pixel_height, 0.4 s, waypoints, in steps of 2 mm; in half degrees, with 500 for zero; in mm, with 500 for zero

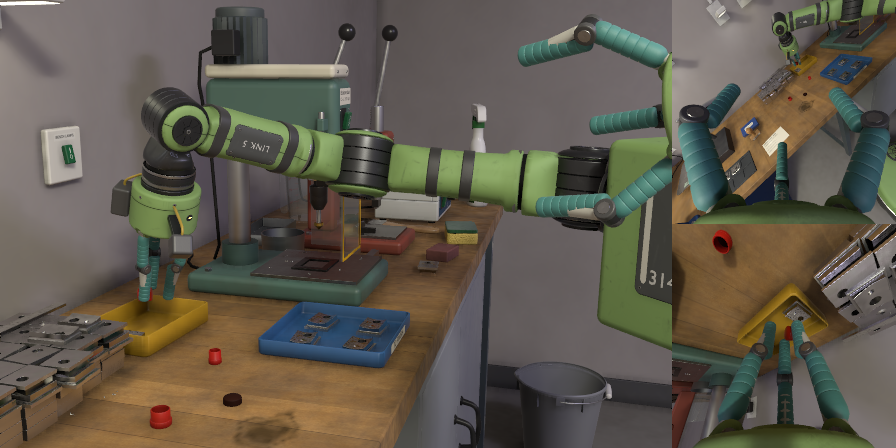R -234 282 941, -20 95 22, -56 7 -83, 22. L 150 44 525, -69 20 69, 71 0 71, 102. Camera 1251, 0 21 98, 100 0 0

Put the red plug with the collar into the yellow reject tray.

R157304460521492496497 L551130603
